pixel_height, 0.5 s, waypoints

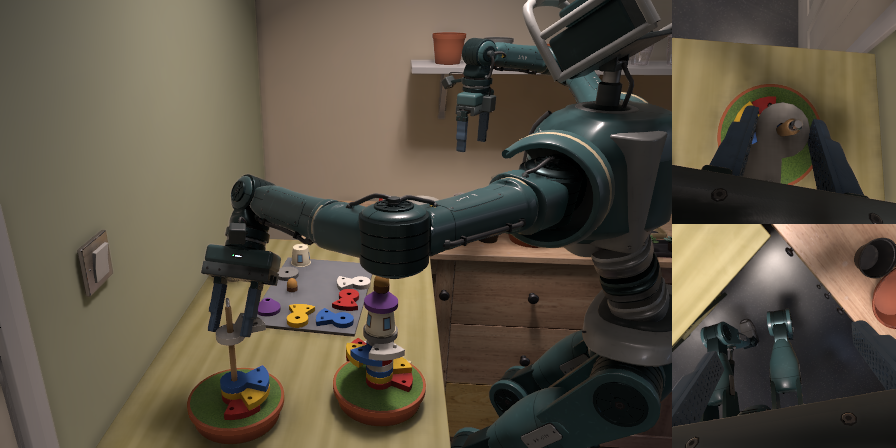R 328 351 1380, 0 100 0, 59 0 81, 110. L -166 483 765, -16 82 -55, -96 0 27, 43. Base. Camera 649, 0 38 93, 100 1 0

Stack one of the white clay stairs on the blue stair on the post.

R471140298 L233362101501500499490
